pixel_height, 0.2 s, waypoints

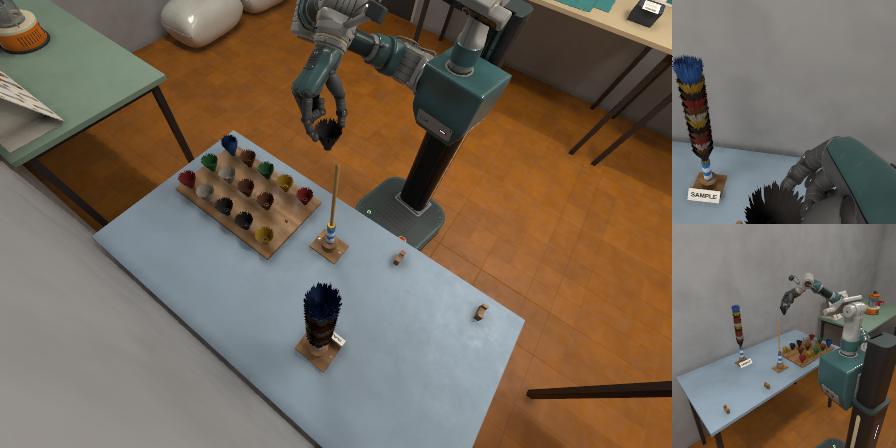R 12 444 469, 28 89 -36, -78 0 -62, 31, tips 15 15 124, 15 79 125, 6 43 69, -10 41 62, -22 40 56. Base. Camera 898, 6 87 49, 100 -6 0

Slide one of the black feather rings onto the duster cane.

R331134450500500500485t500504500i499497500m500500501r500500500l500500500 B500500500
